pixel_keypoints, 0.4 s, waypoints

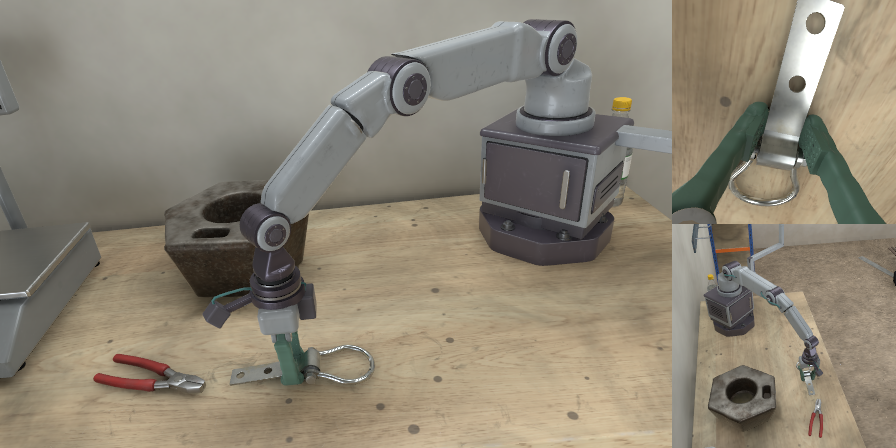R -61 193 692, 11 87 48, -2 -48 88, 28. Camera 509, -10 -88 -47

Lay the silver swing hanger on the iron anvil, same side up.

R438591493452703512453688476
